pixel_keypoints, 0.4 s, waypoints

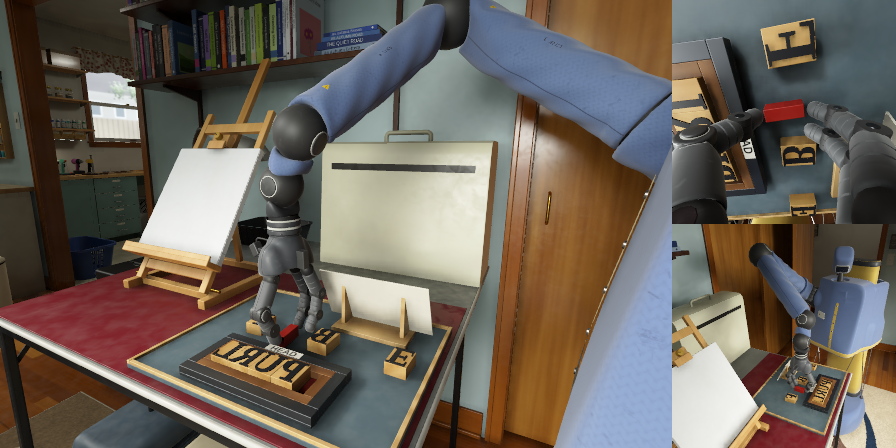R -85 191 672, 3 98 18, 62 -16 77, 53, tips 0 -38 176, 15 38 178, -15 38 178. Base. Camera 361, 0 -98 -20

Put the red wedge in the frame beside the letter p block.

R450560499441664504465644494t500504501i500495500m500495500 B500500500
